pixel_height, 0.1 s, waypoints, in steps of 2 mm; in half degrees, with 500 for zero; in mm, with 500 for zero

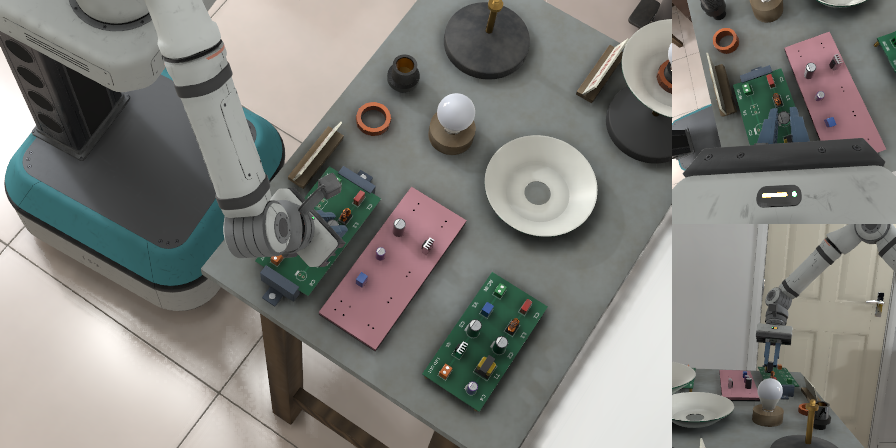R 22 1487 671, 44 81 39, 65 1 -76, 16. Camera 2357, 2 91 41, 100 -2 0

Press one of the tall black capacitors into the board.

R332225435500500500484
